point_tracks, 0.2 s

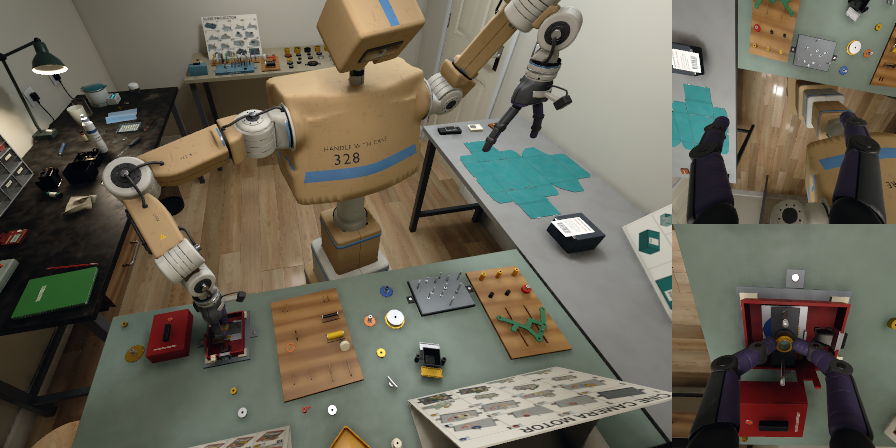R -314 286 895, 2 70 71, 19 70 -69, 16, tips 0 -16 146, 0 17 147. L 426 -205 773, 1 70 71, -92 29 -28, 126, tips 0 75 146, 0 -74 147. Base. Camera 888, -1 -70 -71
0: (210.4, 302.6, 0.810)
1: (223.6, 319.1, 0.908)
2: (222.9, 331.1, 0.882)
3: (0.000, -0.016, 0.146)
4: (0.000, 0.017, 0.147)
10: (532.4, 88.8, 0.687)
11: (487.2, 145.1, 0.753)
12: (533.3, 132.0, 0.793)
13: (0.000, 0.075, 0.146)
14: (0.000, -0.074, 0.147)
base: (0.000, 0.000, 0.000)

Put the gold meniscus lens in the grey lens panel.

0: (210.2, 302.0, 0.811)
1: (223.3, 321.0, 0.903)
2: (222.9, 328.0, 0.888)
3: (0.000, -0.007, 0.143)
4: (0.000, 0.004, 0.142)
10: (532.4, 88.9, 0.687)
11: (487.3, 145.1, 0.753)
12: (533.4, 132.0, 0.793)
